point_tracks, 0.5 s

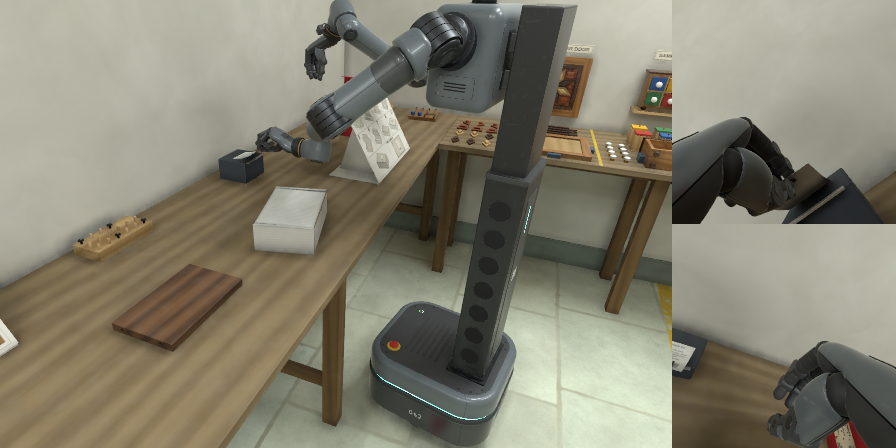R -66 -502 1513, -2 88 47, -68 -36 64, 16, tips 17 30 124, 25 63 125, 6 63 125, -14 64 121. L -248 -261 1530, -77 34 55, 51 84 19, 0, tips 16 -42 123, 24 -54 125, 6 -54 123, -14 -42 56. Base. Camera 1395, 2 -88 -47
0: (315.2, 35.8, 1.456)
1: (318.9, 74.9, 1.502)
2: (311.8, 73.3, 1.525)
3: (0.017, 0.030, 0.124)
4: (0.025, 0.063, 0.125)
5: (0.006, 0.063, 0.125)
6: (-0.014, 0.064, 0.121)
10: (287.1, 130.7, 1.465)
11: (263.8, 149.1, 1.532)
12: (260.6, 144.0, 1.528)
13: (0.016, -0.042, 0.123)
14: (0.024, -0.054, 0.125)
15: (0.006, -0.054, 0.123)
16: (-0.014, -0.042, 0.056)
base: (0.000, 0.000, 0.000)

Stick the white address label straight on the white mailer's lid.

0: (315.2, 35.9, 1.456)
1: (318.8, 75.0, 1.502)
2: (311.8, 73.4, 1.525)
10: (299.0, 104.0, 1.405)
11: (274.3, 124.5, 1.473)
12: (271.0, 119.0, 1.469)
13: (0.018, -0.055, 0.118)
14: (0.023, -0.045, 0.121)
15: (0.006, -0.049, 0.121)
16: (-0.013, -0.042, 0.056)
